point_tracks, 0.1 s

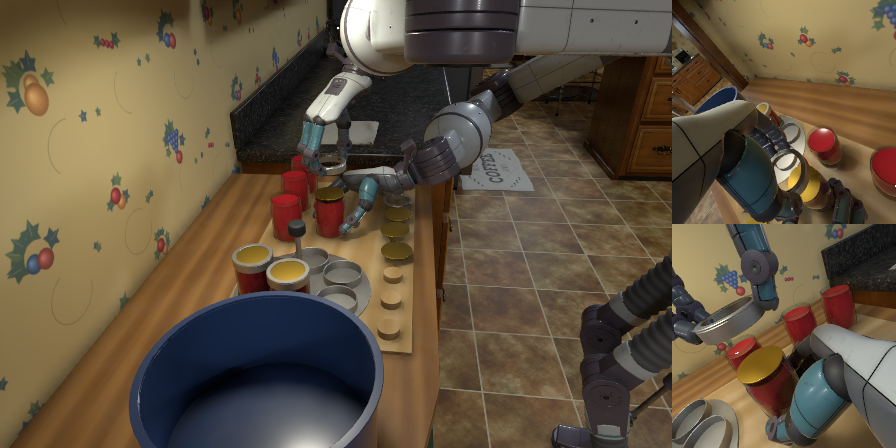R -6 -9 1045, -59 79 -16, -66 -36 66, 60, tips 22 18 153, 30 98 154, 6 98 154. L -13 -130 970, 4 86 52, 62 -42 66, 59, tips 22 -18 153, 34 -99 154, 9 -97 154. Base. Camera 551, -4 -87 -50
0: (364.3, 175.8, 1.064)
1: (344.5, 225.3, 1.018)
2: (320.5, 212.5, 1.071)
3: (0.022, 0.018, 0.153)
4: (0.030, 0.098, 0.154)
5: (0.006, 0.098, 0.154)
10: (326.0, 99.7, 0.909)
11: (340.8, 152.1, 0.996)
12: (315.9, 165.3, 0.944)
13: (0.022, -0.018, 0.153)
14: (0.034, -0.099, 0.154)
15: (0.009, -0.097, 0.154)
base: (0.000, 0.000, 0.000)

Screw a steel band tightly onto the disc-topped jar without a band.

0: (364.3, 175.4, 1.064)
1: (342.0, 223.6, 1.023)
2: (322.8, 213.3, 1.066)
3: (0.024, 0.048, 0.147)
4: (0.030, 0.079, 0.151)
5: (0.006, 0.087, 0.152)
10: (326.5, 98.7, 0.911)
11: (334.5, 152.1, 0.997)
12: (323.4, 164.0, 0.945)
13: (0.023, -0.038, 0.150)
14: (0.033, -0.089, 0.153)
15: (0.009, -0.086, 0.152)
